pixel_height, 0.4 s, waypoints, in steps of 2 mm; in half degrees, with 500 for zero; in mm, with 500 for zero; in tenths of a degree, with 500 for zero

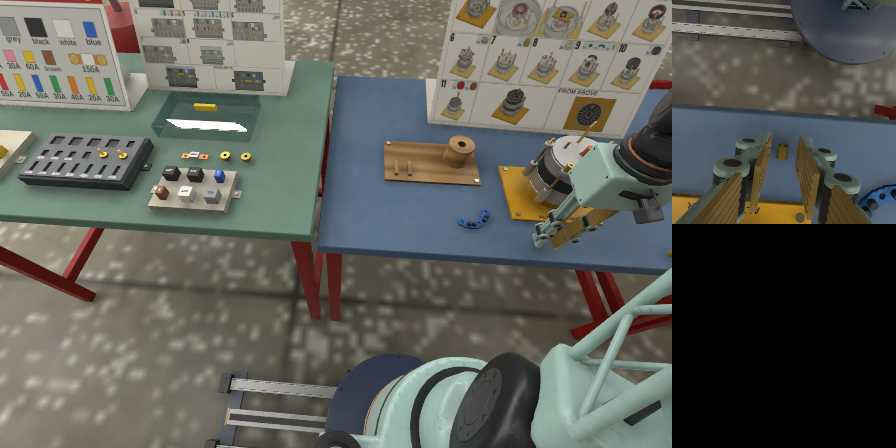R 480 588 330, 0 100 0, -99 0 14, 28. Base. Camera 1443, 0 85 53, 100 0 0

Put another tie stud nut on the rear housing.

R542244411500500500500 B500500500
